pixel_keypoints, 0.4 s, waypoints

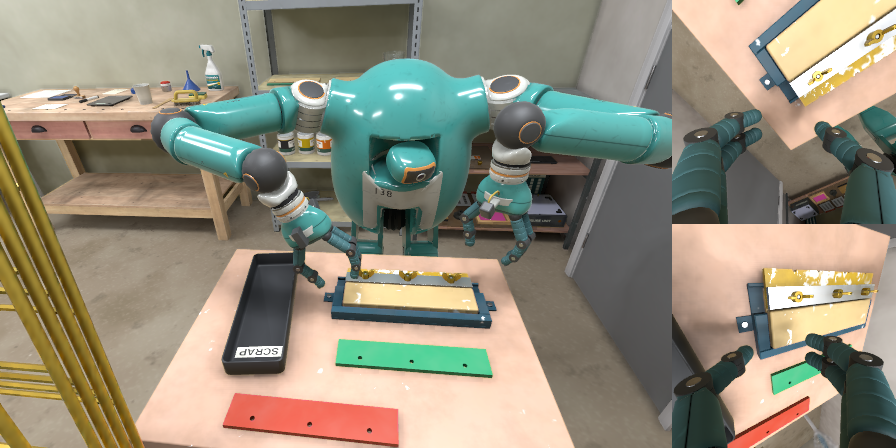R 4 92 683, 50 76 41, 86 -38 -35, 58, tips 0 -43 146, 12 31 147, -12 31 147. L 295 45 691, 5 84 54, -71 -35 61, 59, tips 0 43 146, 12 -32 147, -12 -32 147. Base. Camera 525, -4 -84 -53

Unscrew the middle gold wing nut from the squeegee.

R467498499490578492513564507t500517500i500487500m500487500 L607460520588530516612554520t500487498i500510498m500510498
